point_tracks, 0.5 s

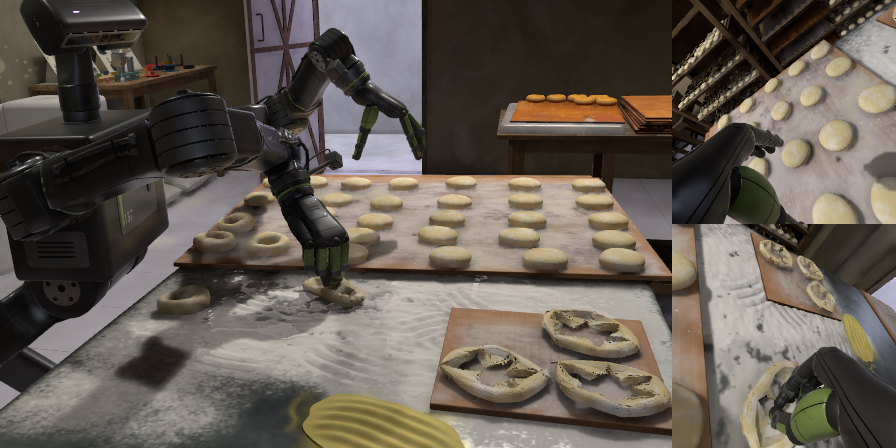R -11 91 1076, 4 95 31, 61 22 -76, 0, tips 17 39 123, 19 49 119, 6 44 69, -10 40 61, -21 40 55. L 99 -135 1300, 4 95 31, -99 0 11, 96, tips 15 12 123, 21 -106 124, 4 -106 125, -13 -107 122, -28 -104 102. Base. Camera 439, -4 -95 -31
0: (324.7, 208.2, 1.038)
1: (324.4, 278.5, 1.084)
2: (332.0, 282.1, 1.068)
3: (0.017, 0.039, 0.123)
4: (0.019, 0.049, 0.119)
5: (0.006, 0.044, 0.069)
6: (-0.010, 0.040, 0.061)
7: (-0.021, 0.040, 0.055)
10: (385.6, 89.6, 1.263)
11: (356.5, 153.2, 1.306)
12: (417.0, 152.3, 1.293)
13: (0.015, 0.012, 0.123)
14: (0.021, -0.106, 0.124)
15: (0.004, -0.106, 0.125)
16: (-0.013, -0.107, 0.122)
17: (-0.028, -0.104, 0.102)
base: (0.000, 0.000, 0.000)

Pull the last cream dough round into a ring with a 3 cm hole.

0: (324.7, 205.8, 1.037)
1: (324.5, 276.3, 1.083)
2: (332.1, 279.9, 1.067)
3: (0.016, 0.042, 0.121)
4: (0.017, 0.048, 0.122)
5: (0.006, 0.044, 0.074)
6: (-0.010, 0.040, 0.065)
7: (-0.021, 0.039, 0.059)
10: (385.4, 89.6, 1.263)
11: (356.4, 153.3, 1.307)
12: (416.9, 152.3, 1.293)
